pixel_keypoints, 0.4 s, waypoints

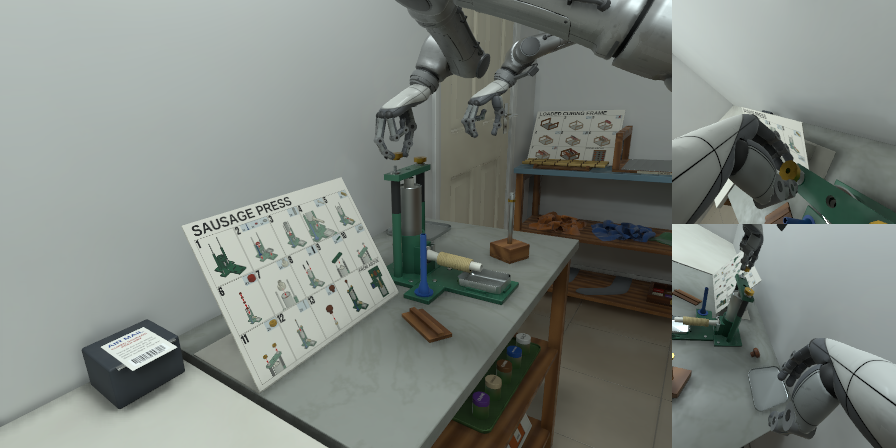R 440 -274 1285, 7 95 30, -99 9 -6, 45, tips 14 20 134, 25 81 135, 7 81 135, -11 43 71. L 136 -164 985, 7 95 30, 94 -16 30, 22, tips 15 -29 134, 26 -69 136, 7 -66 135, -11 -46 60. Base. Camera 1202, -7 -95 -30

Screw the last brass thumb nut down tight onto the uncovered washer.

R647298500655360500637362500t500500500i500500500r500500500 L557312500564393499553395503t500483496i499510497m500506497r500501500 B500500500
